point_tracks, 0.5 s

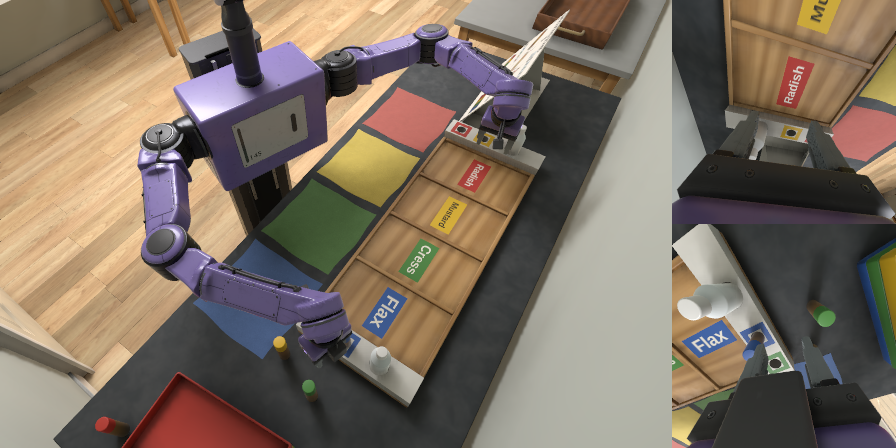R -17 270 848, 3 56 83, -77 54 -34, 50. L 446 -228 1128, 16 35 92, -86 -41 30, 68. Base. Camera 1800, -3 -56 -83
0: (323.9, 331.4, 0.749)
1: (339.4, 339.7, 0.860)
2: (313.8, 361.1, 0.836)
10: (502.8, 116.8, 1.017)
11: (478.0, 137.0, 1.141)
12: (508.4, 147.8, 1.114)
base: (0.000, 0.000, 0.000)

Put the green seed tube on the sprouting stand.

0: (300.6, 362.9, 0.719)
1: (320.4, 366.5, 0.832)
2: (292.0, 390.9, 0.807)
10: (502.7, 116.9, 1.017)
11: (477.9, 137.0, 1.141)
12: (508.3, 147.8, 1.115)
